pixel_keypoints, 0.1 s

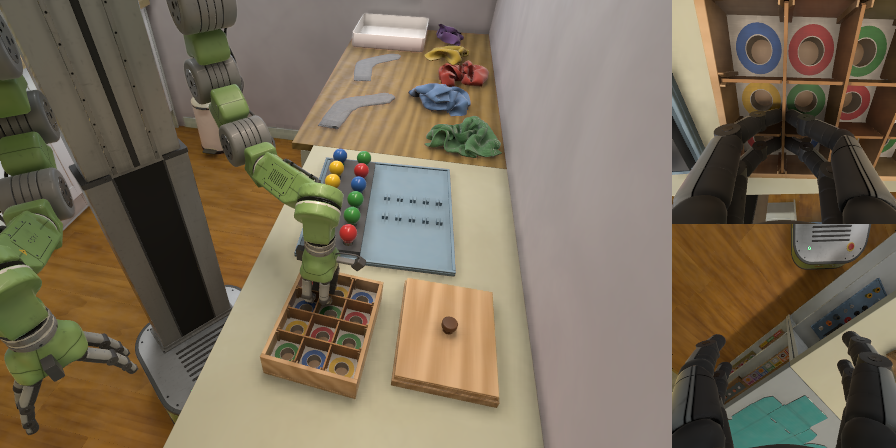R -405 258 660, 0 74 68, 77 -43 48, 126, tips 18 -74 147, 18 74 147, -18 74 147, -18 -74 147. L -31 153 907, 0 74 68, -28 65 -71, 1, tips 18 8 145, 18 -9 146, -18 -9 146, -18 8 146. Base. Camera 784, 0 -74 -67

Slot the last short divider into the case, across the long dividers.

R210680500194786500291701500 L484548501483611499487597504t500502500i500499500m500499500r500501500 B500500500
